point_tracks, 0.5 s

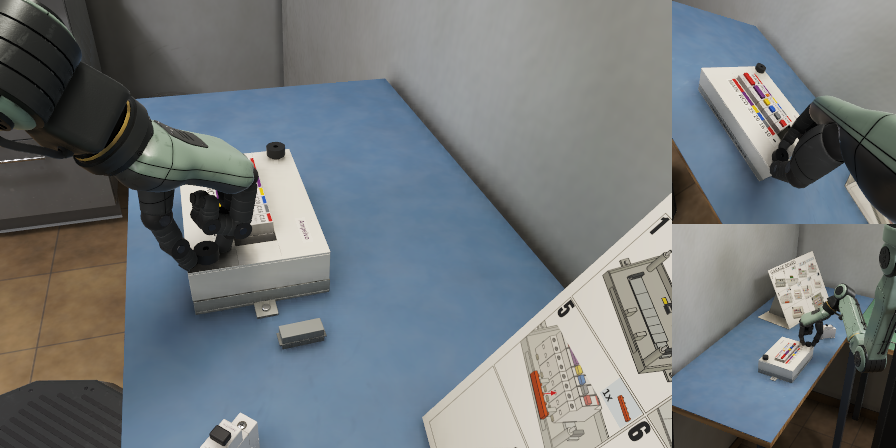R -135 22 569, -3 79 61, 77 -37 51, 11, tips 20 35 149, 21 76 151, 9 54 76, -14 52 67. Base. Camera 451, 3 -79 -61
0: (189.2, 142.7, 0.496)
1: (191.3, 250.6, 0.561)
2: (218.2, 238.9, 0.577)
3: (0.020, 0.035, 0.149)
4: (0.021, 0.076, 0.151)
5: (0.009, 0.054, 0.076)
6: (-0.014, 0.052, 0.067)
base: (0.000, 0.000, 0.000)

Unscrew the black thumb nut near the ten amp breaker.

0: (189.3, 142.8, 0.496)
1: (187.7, 252.4, 0.559)
2: (221.7, 237.5, 0.579)
3: (0.019, 0.030, 0.149)
4: (0.020, 0.082, 0.151)
5: (0.009, 0.053, 0.082)
6: (-0.013, 0.049, 0.076)
